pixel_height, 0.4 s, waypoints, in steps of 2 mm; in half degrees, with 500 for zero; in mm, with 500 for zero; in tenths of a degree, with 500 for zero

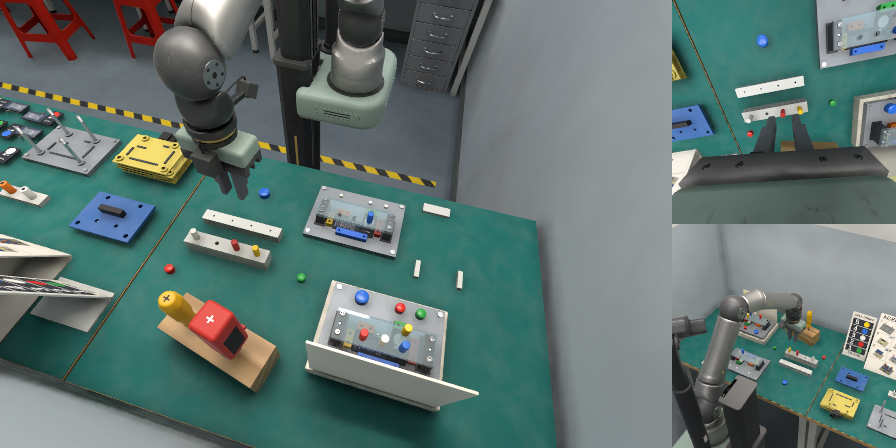R -160 437 363, 0 100 0, 93 0 -36, 22. Base. Camera 1440, 3 83 56, 100 -4 0

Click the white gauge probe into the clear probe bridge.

R189199489500499501500 B500500500
